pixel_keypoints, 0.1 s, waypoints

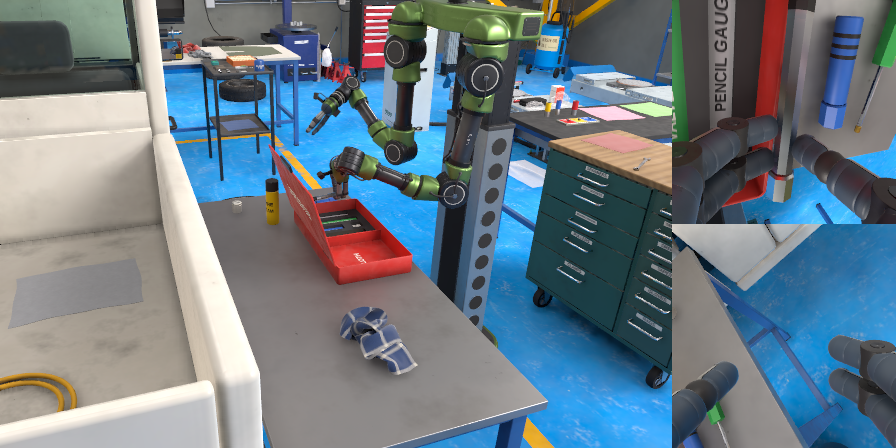R -100 -380 2294, -65 74 20, 15 -14 98, 56, tips 0 -38 145, 12 36 147, -12 36 147. L 3 -113 2027, -9 63 77, -35 -75 56, 8, tips 0 13 145, 12 -12 147, -12 -12 147. Base. Camera 1703, 2 -90 -44

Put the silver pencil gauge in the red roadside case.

R493323500472358497476358502t500500501i500500500m500500500 L505432490502461491503466495t500491497i500507498m500506498 B500500500
